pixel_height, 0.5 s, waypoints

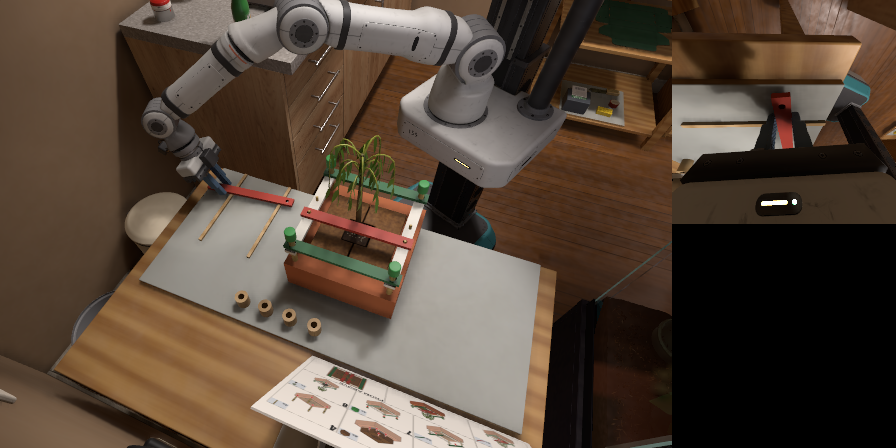R -304 765 660, 41 90 -12, 27 0 96, 21. Camera 797, -1 82 57, 100 1 0

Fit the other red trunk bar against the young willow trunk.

R221163128500503500479
